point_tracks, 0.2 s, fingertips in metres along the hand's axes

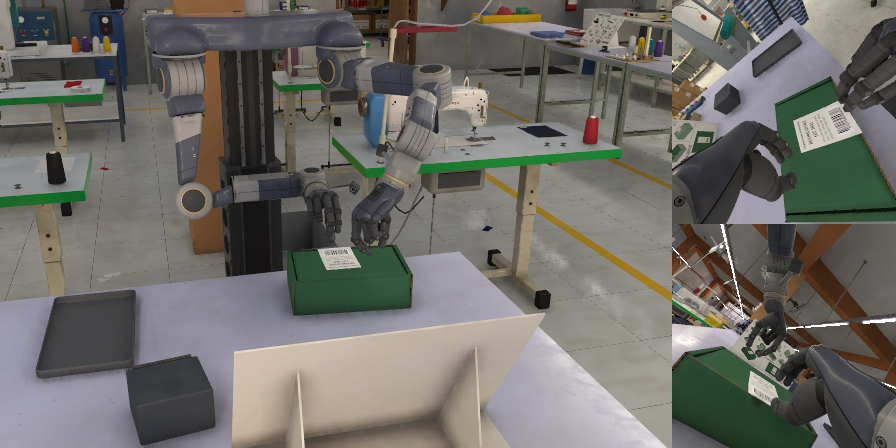R -7 18 1653, 13 87 -48, 11 -49 -87, 24, tips 15 27 124, 24 66 125, 7 66 125, -10 41 66, -21 39 59. L 80 45 1532, 13 90 41, 90 -28 34, 21, tips 15 -29 124, 24 -65 126, 6 -64 125, -10 -40 66, -21 -39 60. Base. Camera 732, 0 -93 -36
0: (325.4, 186.7, 1.711)
1: (330.9, 235.6, 1.672)
2: (332.9, 226.4, 1.635)
3 thumb: (0.015, 0.027, 0.124)
4 index: (0.024, 0.066, 0.125)
5 middle: (0.007, 0.066, 0.125)
6 ring: (-0.010, 0.041, 0.066)
7 little: (-0.021, 0.039, 0.059)
10: (366.9, 192.0, 1.483)
11: (381.3, 241.3, 1.539)
12: (364.5, 246.9, 1.525)
13 thumb: (0.015, -0.029, 0.124)
14 index: (0.024, -0.065, 0.126)
15 middle: (0.006, -0.064, 0.125)
16 ring: (-0.010, -0.040, 0.066)
17 little: (-0.021, -0.039, 0.060)
base: (0.000, 0.000, 0.000)

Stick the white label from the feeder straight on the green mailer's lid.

0: (332.0, 194.1, 1.717)
1: (337.7, 243.0, 1.679)
2: (339.8, 234.1, 1.641)
4 index: (0.024, 0.065, 0.125)
10: (370.5, 190.0, 1.481)
11: (384.8, 239.3, 1.538)
12: (367.9, 245.0, 1.524)
15 middle: (0.007, -0.065, 0.125)
17 little: (-0.020, -0.039, 0.059)
